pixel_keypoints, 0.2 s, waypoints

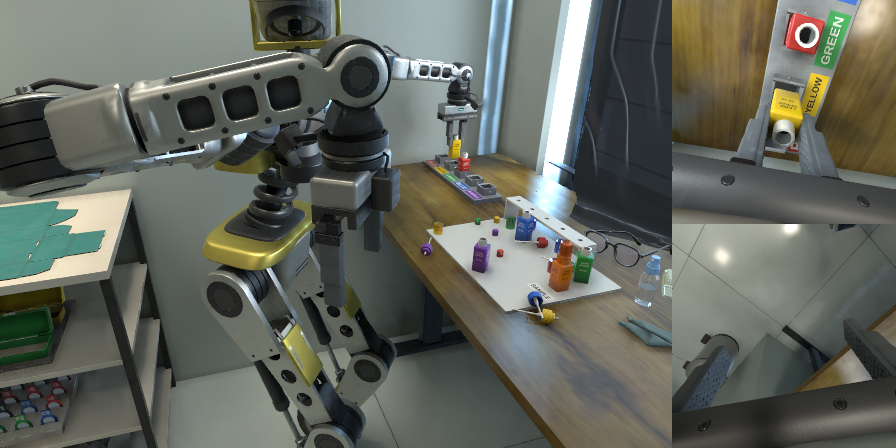R 22 46 546, 3 90 44, 38 -42 82, 110. L 378 -263 1559, 3 90 43, -97 13 -20, 27. Base. Camera 569, -3 -90 -44

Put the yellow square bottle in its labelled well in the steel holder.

R516407500 L620319499614377501620375498 B500500500
